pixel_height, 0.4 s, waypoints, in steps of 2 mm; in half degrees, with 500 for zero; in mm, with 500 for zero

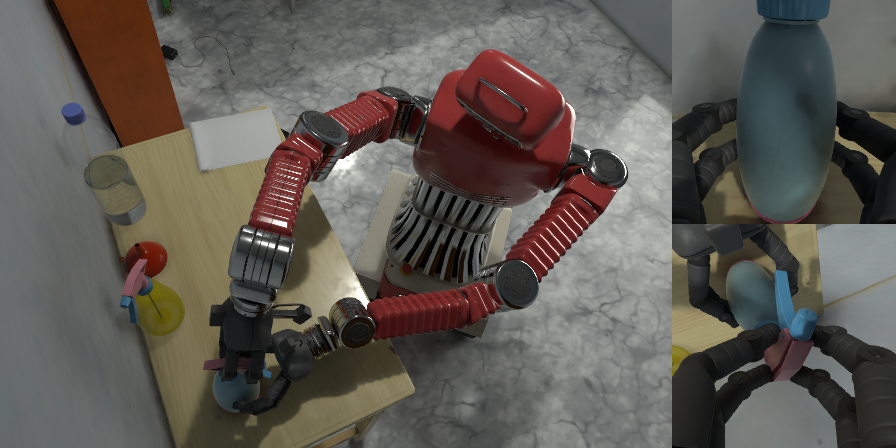R -106 817 214, -20 92 -34, 20 -30 -93, 10, tips 19 -9 146, 18 17 146, -18 9 146, -18 -17 145. L -124 952 211, -87 21 -44, -45 0 89, 58, tips 19 38 146, 18 -36 145, -18 -40 146, -18 42 146. Camera 1750, 5 87 50, 100 -6 0

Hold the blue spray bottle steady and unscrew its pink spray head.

R236360467499471500490t499534476i500453466m500456464r500546468 L234384398500502500485t500465488i500551477m500552479r500447479
